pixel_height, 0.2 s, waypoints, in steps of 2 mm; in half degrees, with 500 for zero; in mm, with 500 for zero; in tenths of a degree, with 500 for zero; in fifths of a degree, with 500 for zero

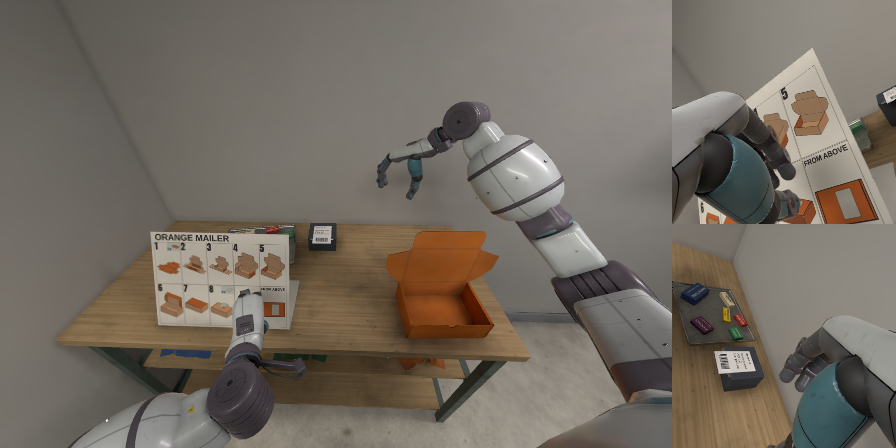R 189 337 638, -7 100 4, -76 -8 65, 76, tips 21 10 153, 30 106 155, 6 106 155. L -212 553 344, -22 79 57, 27 61 -74, 13, tips 21 -42 153, 30 -75 155, 6 -75 155. Base. Head -15 37. Camera 1535, 0 60 80, 100 0 0

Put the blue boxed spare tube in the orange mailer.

R395187599500500500501t500500500i500500500m500500500 L256311491500500500500t500500500i500500499m500500500 B525533529
